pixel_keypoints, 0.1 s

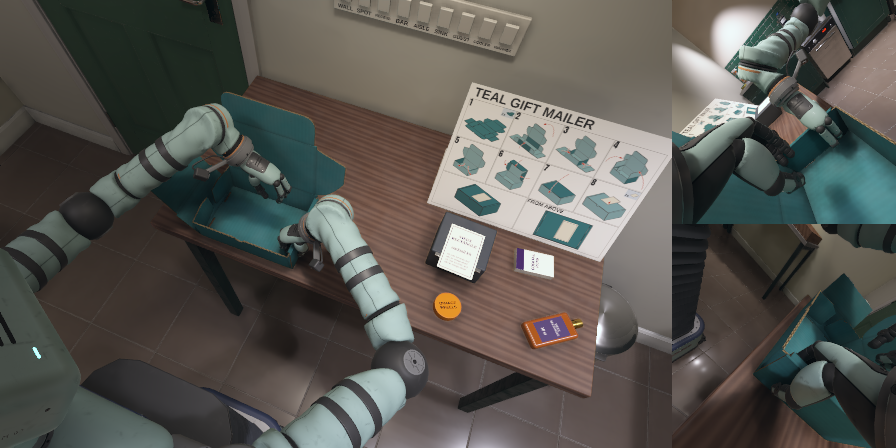R -87 66 947, 9 54 84, -91 -30 29, 4, tips 13 36 102, 17 52 105, 3 53 103. L -133 -59 904, 10 54 84, -95 -20 24, 20, tips 13 -18 104, 18 -51 106, 4 -49 105. Base. Camera 1686, 2 -49 -87

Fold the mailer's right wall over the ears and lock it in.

R451500501464543502457540500t503527484i500482493m500492496 L440417506453470501466473498t500500500i500506500m500505500 B500500500
